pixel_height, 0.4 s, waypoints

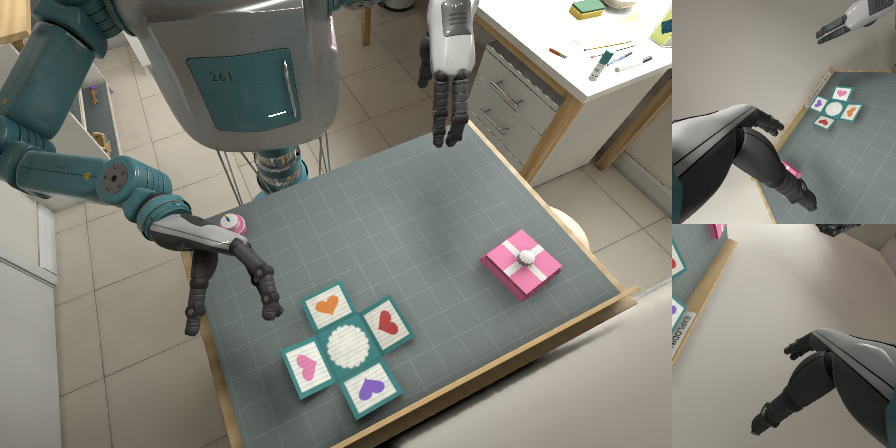R -141 419 123, 21 33 -92, 91 -40 7, 96, tips 15 -12 123, 21 106 124, 4 106 125. L 122 368 403, 0 100 0, -11 0 99, 96, tips 15 12 123, 21 -106 124, 4 -106 125. Base. Camera 695, -4 86 51, 100 4 0

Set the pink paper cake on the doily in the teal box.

R205343168588546473500t500500500i500500500m500500500 L432107327 B500500500
